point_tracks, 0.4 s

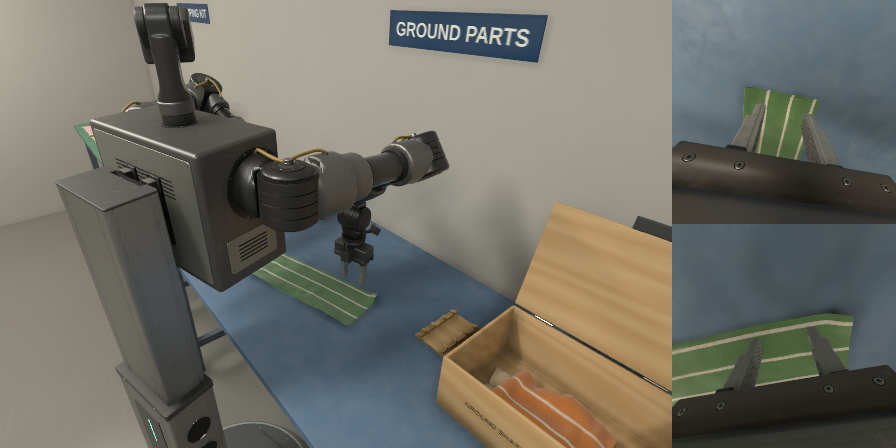R 53 159 1245, 1 87 49, 78 30 -54, 54. L -276 10 1347, 2 87 50, 62 -40 68, 45. Base. Camera 803, -1 -87 -49
0: (352.9, 242.0, 1.186)
1: (342.8, 271.0, 1.265)
2: (362.5, 280.0, 1.224)
10: (246.7, 193.0, 1.287)
11: (258.5, 222.0, 1.369)
12: (243.5, 230.0, 1.325)
base: (0.000, 0.000, 0.000)

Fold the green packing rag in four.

0: (352.9, 250.8, 1.203)
1: (342.9, 278.9, 1.282)
2: (362.4, 288.0, 1.241)
10: (246.7, 193.0, 1.287)
11: (258.6, 222.1, 1.369)
12: (243.6, 230.0, 1.325)
